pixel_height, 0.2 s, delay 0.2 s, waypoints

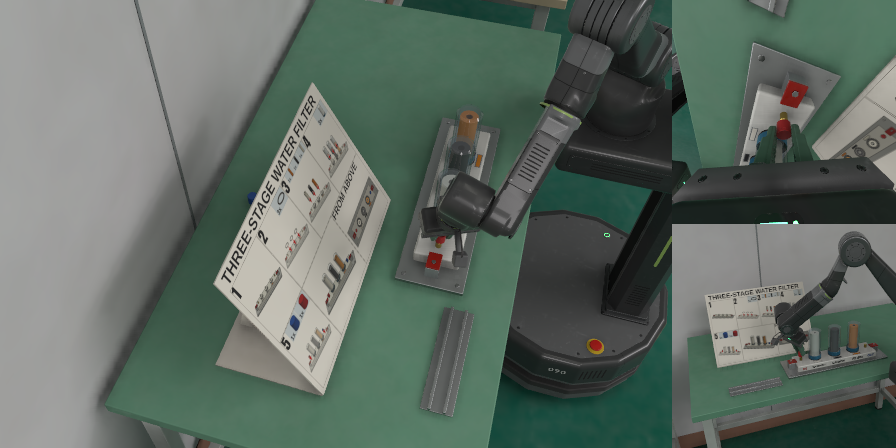R 200 1164 871, -5 93 37, -99 0 -14, 20. Base. Camera 1248, -1 79 61, 100 1 0

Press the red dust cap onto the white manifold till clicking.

R440233084500500500480 B500500500
